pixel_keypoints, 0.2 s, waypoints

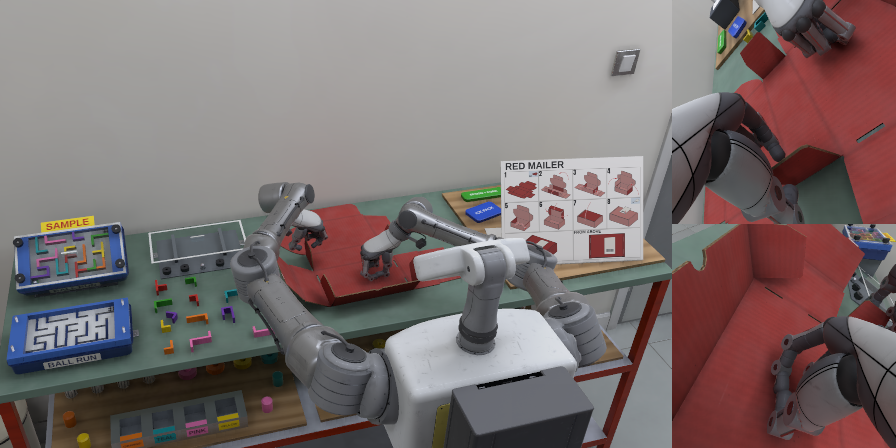R 111 152 2018, -1 82 57, -99 7 -12, 0, tips 19 45 116, 26 54 115, 7 49 67, -11 46 60. L -85 68 2039, -15 71 69, -91 17 -38, 15, tips 16 -29 122, 17 -73 124, 7 -46 80, -11 -44 71. Base. Camera 1274, 1 -82 -57

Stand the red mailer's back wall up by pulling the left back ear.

R540534504541584503535585503t501507499i499496500m500499501r500499501 L474490501465537502474533500t501496500i500503500m500500500r500501500 B500500500
